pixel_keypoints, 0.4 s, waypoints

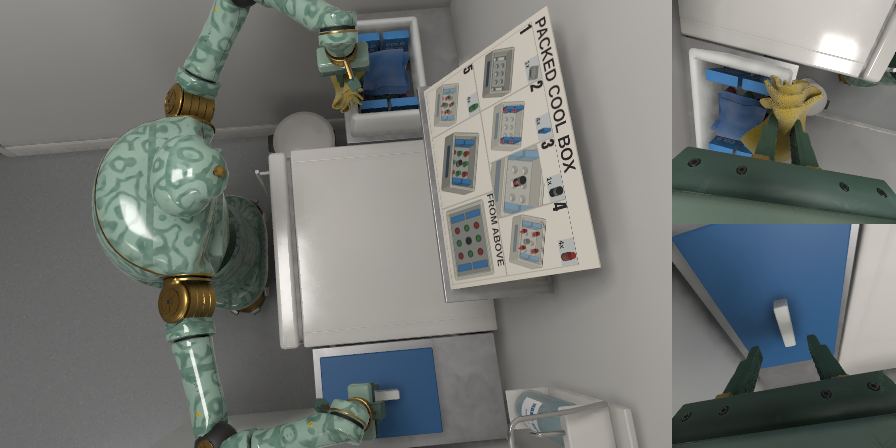R 91 417 1100, 34 17 92, -9 -97 22, 60. L 28 -345 1136, 12 19 97, -99 11 10, 17. Base. Camera 1277, 0 -21 -98

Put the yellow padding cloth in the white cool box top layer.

R523780500540792500536738500 L525194519525240516537237516
